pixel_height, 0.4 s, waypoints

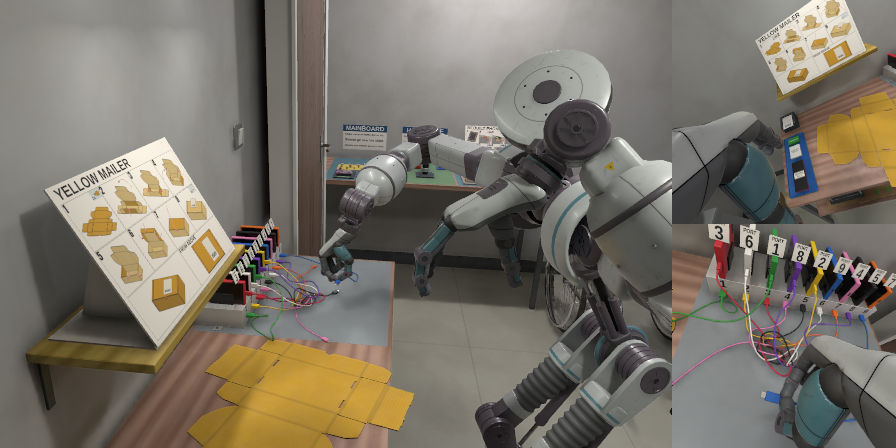R 29 734 1470, 26 92 -29, -77 38 51, 0, tips 24 49 133, 28 65 135, 9 56 78. L 207 346 710, 0 100 0, 100 0 10, 119, tips 21 14 152, 30 -130 154, 6 -130 154. Base. Camera 825, 1 35 94, 100 -2 0

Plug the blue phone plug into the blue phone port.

R333269107485527482500t502513494i503488493m500501498 L468277479500501500500 B500500500
